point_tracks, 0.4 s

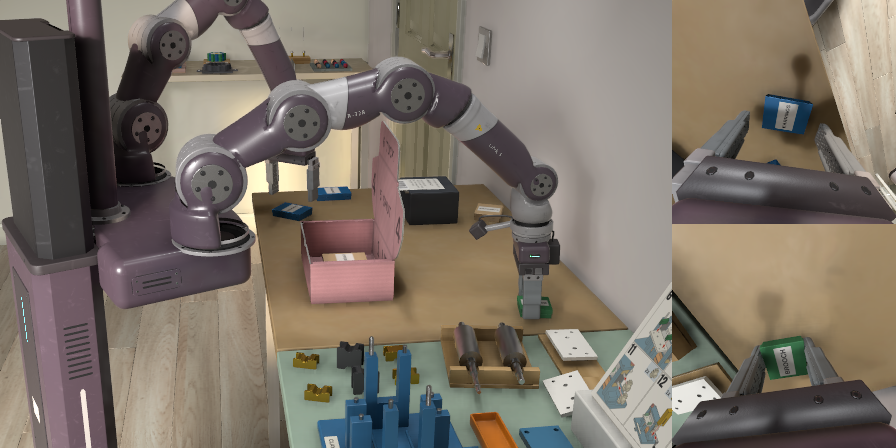R 332 137 1467, 5 94 34, 9 -34 94, 53. L -96 -73 1905, 2 93 38, -88 -17 45, 92. Base. Camera 646, 1 -94 -34
0: (530.2, 237.5, 1.426)
1: (530.8, 312.1, 1.433)
2: (525.7, 293.9, 1.501)
10: (290.2, 138.6, 1.860)
11: (271.0, 186.6, 1.930)
12: (313.8, 194.2, 1.880)
base: (0.000, 0.000, 0.000)

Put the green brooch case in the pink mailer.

0: (523.3, 203.6, 1.397)
1: (525.7, 279.6, 1.405)
2: (520.6, 262.5, 1.471)
10: (290.4, 138.6, 1.860)
11: (271.2, 186.6, 1.930)
12: (314.0, 194.3, 1.880)
